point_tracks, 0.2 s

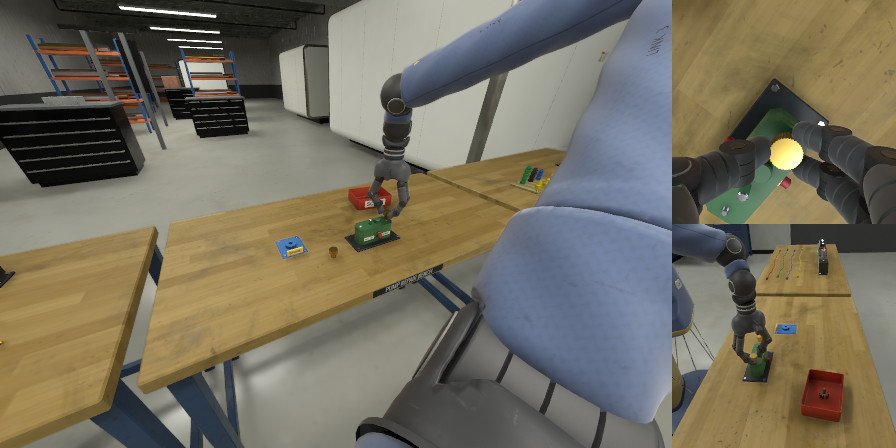R 173 -48 794, 1 85 53, 88 25 -41, 15, tips 0 -21 176, 15 16 178, -15 18 178. Camera 476, 0 -85 -52
0: (390.3, 174.8, 0.730)
1: (381.2, 207.6, 0.801)
2: (391.2, 210.0, 0.786)
3: (0.000, -0.021, 0.176)
4: (0.015, 0.016, 0.178)
5: (-0.015, 0.018, 0.178)

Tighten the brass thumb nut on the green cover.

0: (390.1, 174.6, 0.731)
1: (383.9, 207.5, 0.801)
2: (388.4, 209.8, 0.787)
3: (0.000, -0.006, 0.170)
4: (0.015, 0.004, 0.173)
5: (-0.015, 0.005, 0.173)
